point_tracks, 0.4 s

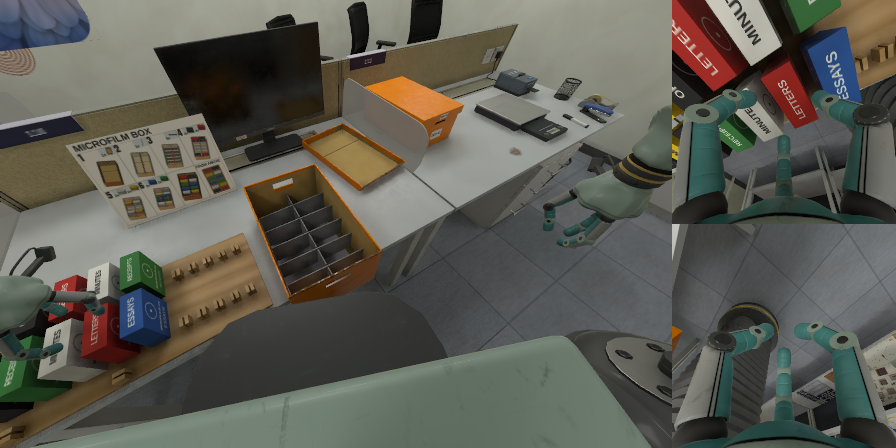R 489 18 485, -1 63 78, 64 60 -48, 28, tips 0 -22 147, 19 11 147, -19 11 147. L -526 194 443, 0 61 79, 86 -40 31, 71, tips 0 44 146, 38 -22 146, -38 -22 147. Base. Head -10 52. Camera 624, 0 -61 -79
0: (615.4, 190.1, 0.391)
1: (548.8, 224.6, 0.496)
2: (573.9, 238.4, 0.473)
3: (0.000, -0.022, 0.147)
4: (0.019, 0.011, 0.147)
5: (-0.019, 0.011, 0.147)
10: (-3.2, 300.8, 0.348)
11: (96.5, 309.2, 0.458)
12: (39.9, 334.1, 0.429)
13: (0.000, 0.044, 0.146)
14: (0.038, -0.022, 0.146)
15: (-0.038, -0.022, 0.147)
base: (0.000, 0.000, 0.000)
head: (-0.174, 0.908)

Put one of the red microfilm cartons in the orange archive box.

0: (615.3, 190.1, 0.392)
1: (548.7, 224.6, 0.496)
2: (573.8, 238.3, 0.473)
5: (-0.020, 0.011, 0.147)
10: (20.6, 307.4, 0.374)
11: (109.6, 313.8, 0.484)
12: (57.1, 337.6, 0.455)
14: (0.037, -0.022, 0.146)
15: (-0.037, -0.021, 0.147)
